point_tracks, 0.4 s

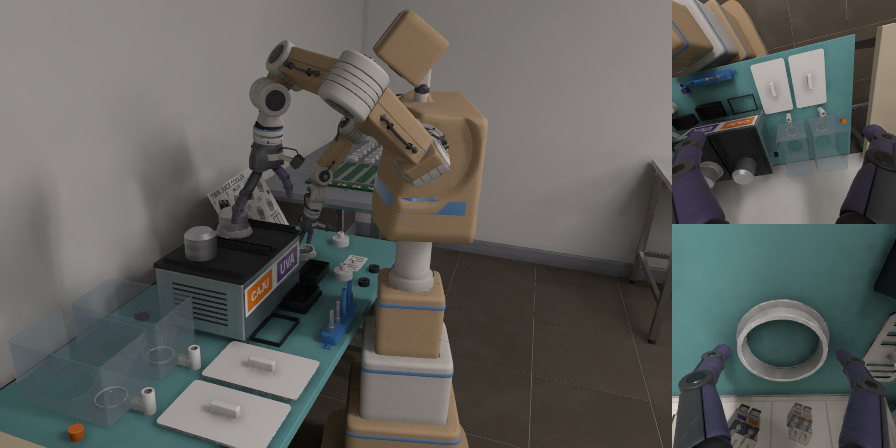R -130 93 2041, -27 86 44, -34 34 -88, 124, tips 0 -71 146, 0 69 146. L -150 -31 1140, -10 91 41, -49 31 -81, 126, tips 0 94 133, 0 -94 134. Base. Camera 868, 3 -93 -37
0: (308.2, 220.2, 1.988)
1: (307.6, 240.6, 2.104)
2: (292.5, 255.2, 1.978)
3: (0.000, -0.071, 0.146)
4: (0.000, 0.069, 0.146)
10: (266.1, 153.3, 1.091)
11: (241.4, 218.9, 1.080)
12: (283.3, 198.7, 1.199)
13: (0.000, 0.094, 0.133)
14: (0.000, -0.094, 0.134)
base: (0.000, 0.000, 0.000)

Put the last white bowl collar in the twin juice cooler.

0: (308.4, 221.2, 1.989)
1: (307.7, 241.5, 2.104)
2: (292.6, 256.1, 1.978)
4: (0.000, 0.070, 0.146)
10: (266.1, 153.3, 1.091)
11: (241.5, 218.9, 1.080)
12: (283.4, 198.7, 1.199)
14: (0.000, -0.093, 0.133)
